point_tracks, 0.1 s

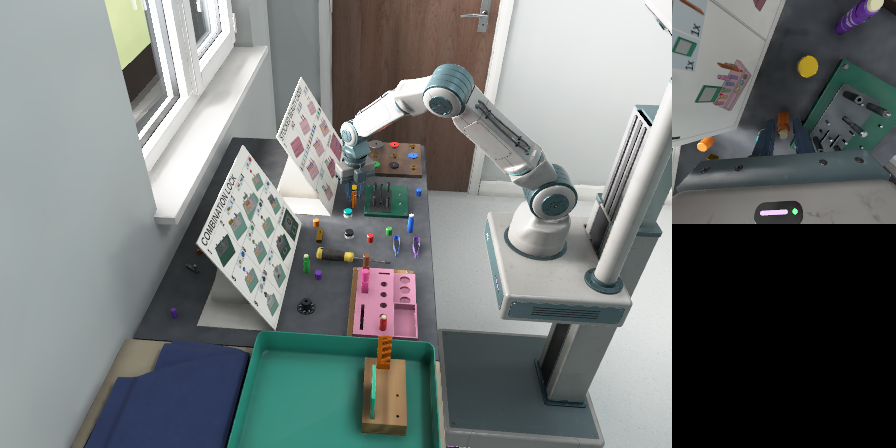R 56 -85 1682, -1 79 61, 91 -25 34, 24. Base. Camera 1005, 0 -79 -61
0: (354.2, 161.8, 1.608)
1: (346.6, 196.9, 1.674)
2: (359.5, 193.5, 1.689)
base: (0.000, 0.000, 0.000)

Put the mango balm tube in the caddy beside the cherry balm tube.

0: (354.2, 161.8, 1.608)
1: (350.1, 196.1, 1.678)
2: (356.0, 194.5, 1.685)
